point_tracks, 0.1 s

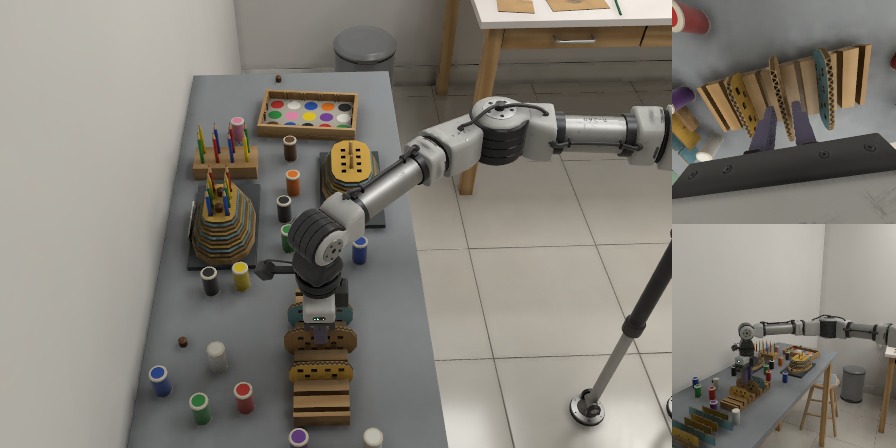R -25 173 1145, 1 69 73, -2 -72 69, 22. Base. Camera 1032, 0 -69 -72
0: (317.7, 282.3, 1.058)
1: (319.8, 338.8, 1.131)
2: (319.6, 317.7, 1.160)
base: (0.000, 0.000, 0.000)

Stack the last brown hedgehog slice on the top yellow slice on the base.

0: (317.9, 282.3, 1.058)
1: (319.8, 334.9, 1.136)
2: (319.6, 321.4, 1.155)
